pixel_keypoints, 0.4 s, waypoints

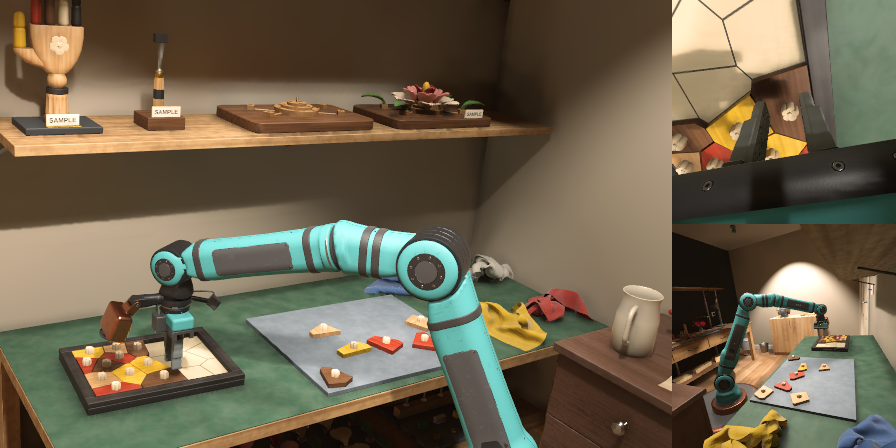R -354 294 1691, -9 95 30, 52 31 -80, 30. Camera 896, 10 -95 -30

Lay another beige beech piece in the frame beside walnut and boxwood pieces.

R405600552398664551406679551
